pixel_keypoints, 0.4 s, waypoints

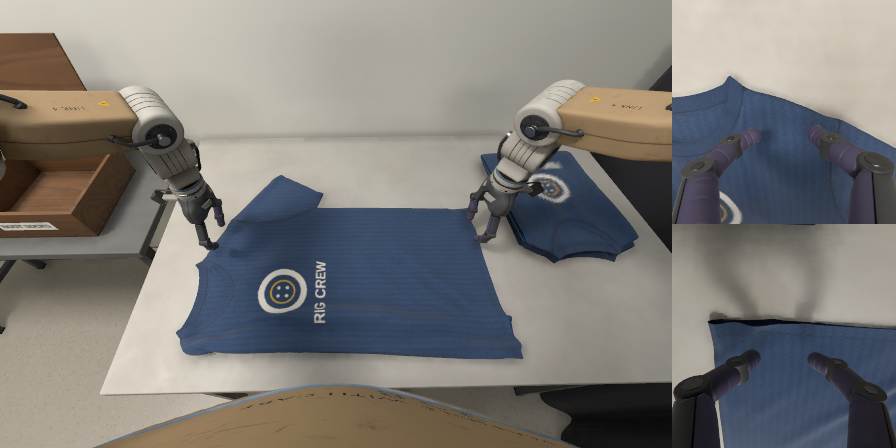R 332 5 671, 0 58 82, 1 82 -58, 45, tips 0 -31 146, 0 31 147. L -279 20 662, 0 58 81, -1 -81 58, 45, tips 0 31 146, 0 -30 147. Base. Head 0 54. Camera 604, 0 -58 -82

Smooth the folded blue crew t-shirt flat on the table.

R652464555627494546634526549t500500500i500500500 L370473558392500552385537549t500500500i500500500 B500500500
